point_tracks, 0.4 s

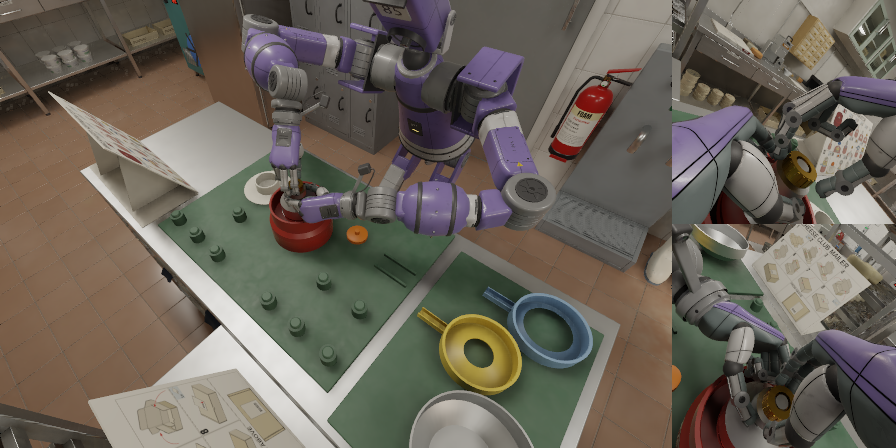R -99 -101 791, 3 63 77, -14 77 -62, 41, tips 15 19 124, 24 75 125, 6 75 125, -10 42 60. L -96 -79 808, -56 -39 73, 80 -47 36, 26, tips 15 -18 124, 15 -74 125, 6 -44 64, -10 -42 57. Base. Camera 1585, -4 -64 -77
0: (287.3, 140.8, 0.698)
1: (297.1, 173.2, 0.810)
2: (291.6, 190.4, 0.772)
3: (0.015, 0.019, 0.124)
4: (0.024, 0.075, 0.125)
5: (0.006, 0.075, 0.125)
6: (-0.010, 0.042, 0.060)
10: (322.1, 208.6, 0.721)
11: (304.3, 187.4, 0.817)
12: (288.8, 195.4, 0.800)
13: (0.015, -0.018, 0.124)
14: (0.015, -0.074, 0.125)
15: (0.006, -0.044, 0.064)
16: (-0.010, -0.042, 0.057)
base: (0.000, 0.000, 0.000)

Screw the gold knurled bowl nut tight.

0: (286.8, 140.7, 0.697)
1: (287.1, 175.3, 0.806)
2: (301.1, 188.5, 0.774)
3: (0.015, 0.018, 0.124)
6: (-0.010, 0.041, 0.065)
10: (322.2, 208.8, 0.721)
11: (301.8, 188.8, 0.814)
12: (291.5, 194.2, 0.803)
13: (0.015, -0.030, 0.122)
14: (0.016, -0.061, 0.123)
15: (0.006, -0.045, 0.063)
16: (-0.010, -0.042, 0.056)
